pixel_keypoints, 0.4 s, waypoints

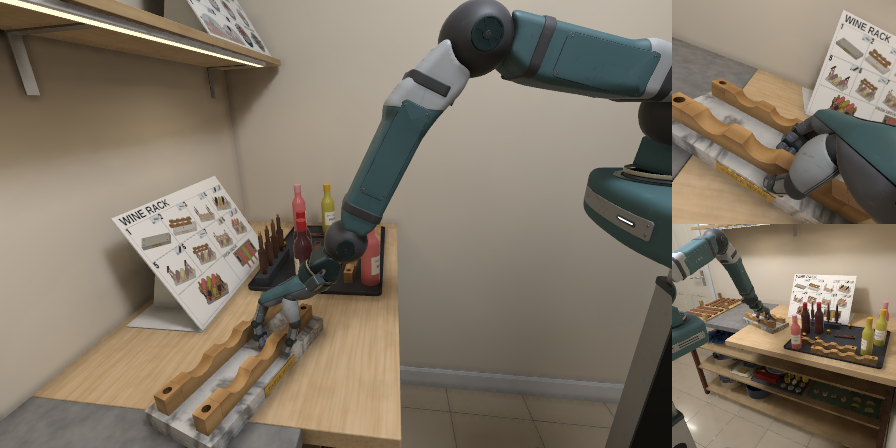R -114 222 621, -11 99 3, -90 -11 42, 34, tips 15 22 124, 21 72 125, 4 71 125. Base. Camera 462, -4 -94 -34

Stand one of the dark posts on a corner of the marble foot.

R443547486451650486423638490t500500500i500501500m500500500 B500500500
